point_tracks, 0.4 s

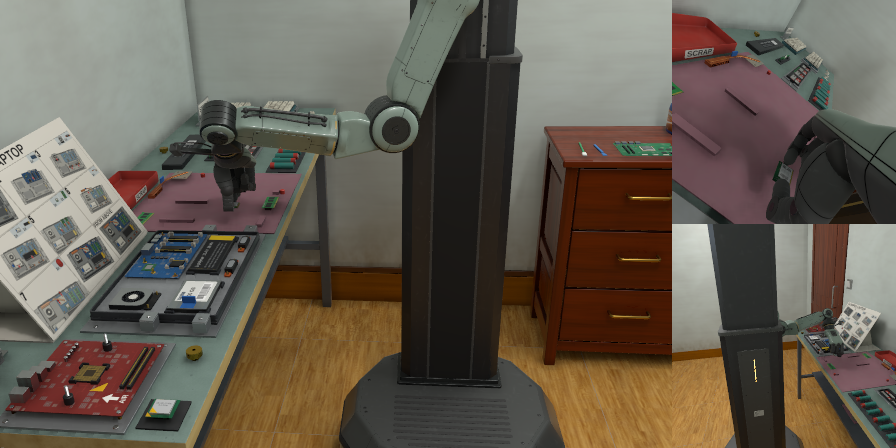R -230 -39 1517, 4 91 41, 6 -42 91, 12, tips 22 34 129, 23 78 130, 8 53 78, -13 50 70. Base. Camera 618, -4 -91 -41
0: (227.2, 154.9, 1.468)
1: (231.4, 208.4, 1.503)
2: (234.2, 202.7, 1.532)
3: (0.022, 0.034, 0.129)
4: (0.023, 0.078, 0.130)
5: (0.008, 0.053, 0.078)
6: (-0.013, 0.050, 0.070)
base: (0.000, 0.000, 0.000)

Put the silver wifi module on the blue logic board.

0: (213.9, 155.0, 1.407)
1: (220.4, 209.5, 1.448)
2: (219.2, 206.1, 1.466)
3: (0.022, 0.036, 0.128)
4: (0.024, 0.074, 0.129)
